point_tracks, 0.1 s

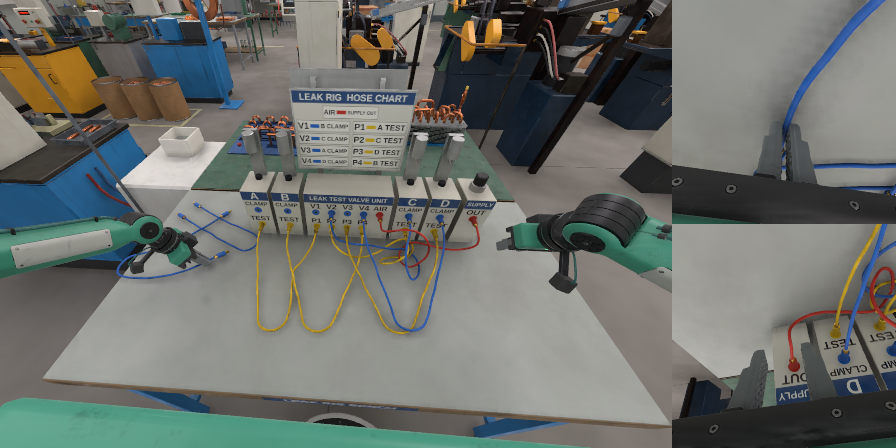R 410 52 577, 3 25 97, -100 -4 4, 34. L -403 113 756, 30 50 81, -61 -55 57, 5. Base. Camera 1460, 0 -70 -71
0: (552.4, 234.5, 0.461)
1: (522.1, 245.6, 0.576)
2: (498.5, 244.5, 0.578)
10: (170.6, 242.8, 0.659)
11: (202.4, 257.1, 0.763)
12: (205.0, 262.4, 0.749)
base: (0.000, 0.000, 0.000)

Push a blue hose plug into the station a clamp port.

0: (552.6, 234.8, 0.461)
1: (522.3, 245.7, 0.576)
2: (498.6, 244.6, 0.578)
10: (173.3, 244.5, 0.665)
11: (203.6, 256.3, 0.776)
12: (208.2, 265.4, 0.751)
